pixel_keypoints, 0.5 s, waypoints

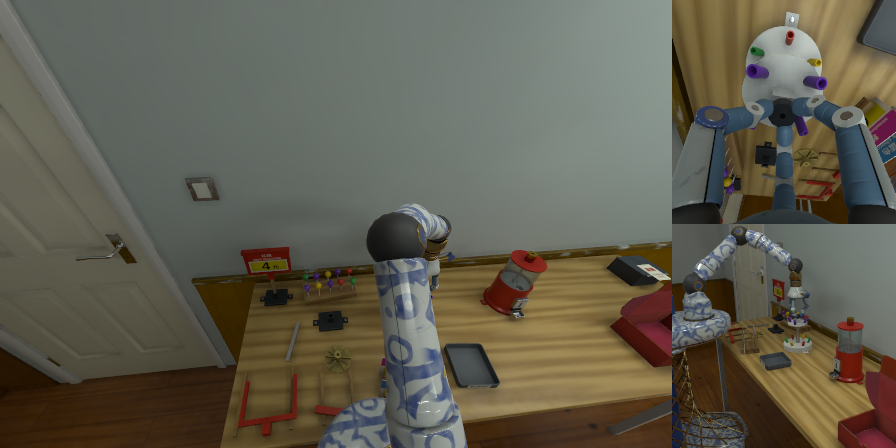R 282 212 822, 1 80 60, -25 58 -77, 22, tips 0 -21 145, 17 7 145, -15 9 145. Base. Camera 846, 0 -80 -59

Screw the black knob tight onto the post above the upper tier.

R588553500582583503578599497t500497500i502502500m497502500 B500500500
